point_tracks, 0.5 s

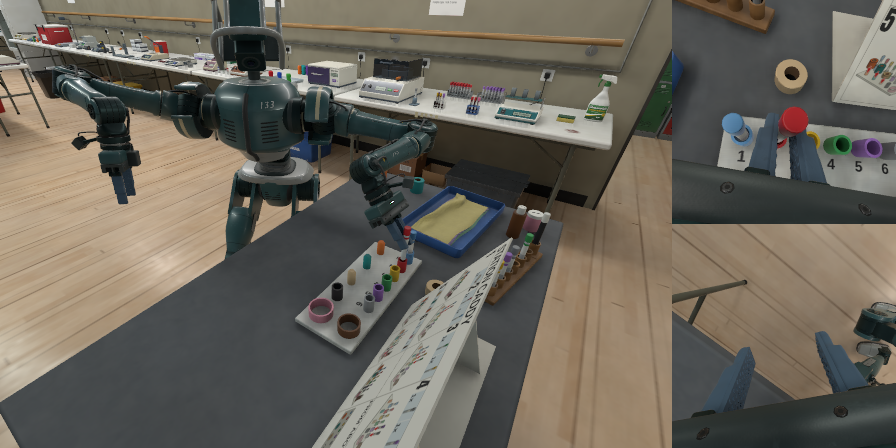R -544 -75 872, -3 92 39, -26 -38 89, 60. L 173 47 837, 49 87 7, -65 42 -64, 12. Base. Camera 1333, 1 -84 -55
0: (115.3, 147.6, 0.825)
1: (121.0, 199.1, 0.837)
2: (130.2, 189.6, 0.908)
10: (381.3, 199.6, 0.829)
11: (400.9, 244.7, 0.827)
12: (407.6, 238.8, 0.848)
base: (0.000, 0.000, 0.000)

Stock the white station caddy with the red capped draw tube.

10: (380.6, 205.6, 0.839)
11: (400.2, 249.9, 0.838)
12: (406.3, 244.4, 0.857)
